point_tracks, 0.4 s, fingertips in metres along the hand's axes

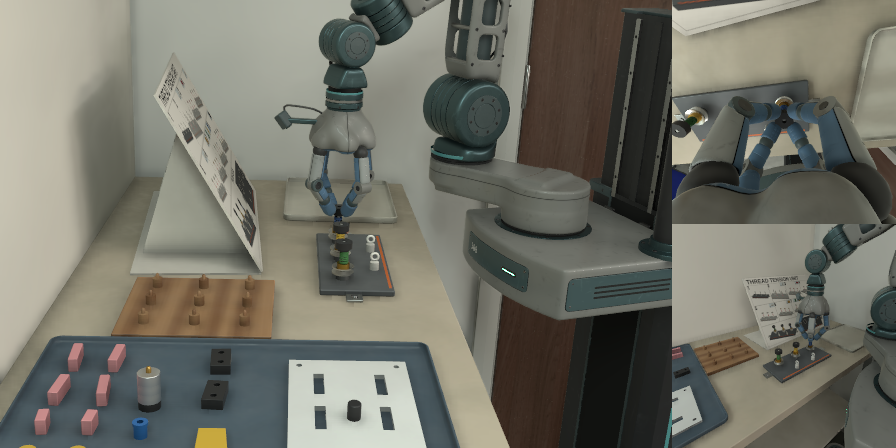R 5 -33 1446, -4 95 31, 76 -17 62, 19, tips 0 -19 157, 19 0 157, 0 20 157, -19 0 157. Base. Camera 504, 4 -95 -32
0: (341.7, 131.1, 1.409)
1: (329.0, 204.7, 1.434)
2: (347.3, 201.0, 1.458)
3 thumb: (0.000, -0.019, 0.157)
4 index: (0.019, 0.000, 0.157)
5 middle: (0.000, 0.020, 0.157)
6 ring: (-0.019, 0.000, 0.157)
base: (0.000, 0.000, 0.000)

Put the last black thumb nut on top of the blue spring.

0: (342.1, 131.6, 1.409)
1: (329.7, 206.1, 1.429)
2: (348.0, 200.6, 1.463)
3 thumb: (0.000, -0.024, 0.157)
4 index: (0.024, 0.000, 0.157)
5 middle: (0.000, 0.024, 0.157)
6 ring: (-0.024, 0.000, 0.157)
